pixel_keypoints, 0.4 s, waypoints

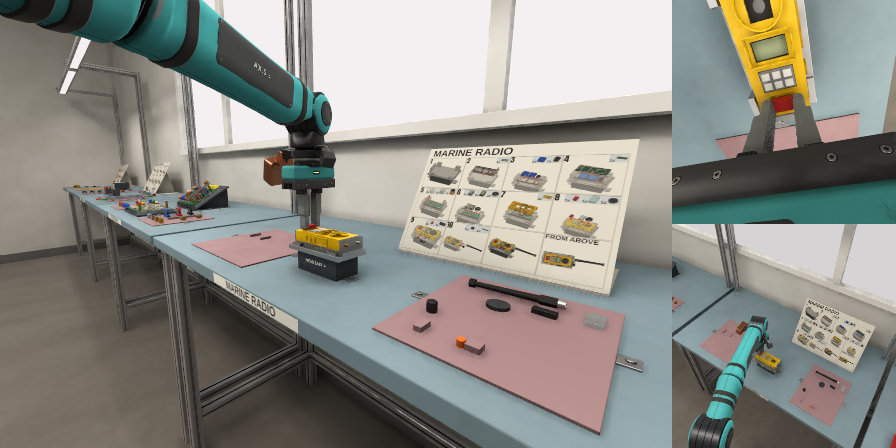R -57 -5 679, 1 98 19, -72 13 -68, 21. Camera 216, -1 -98 -18

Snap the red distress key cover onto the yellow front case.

R472418501478499496468502507
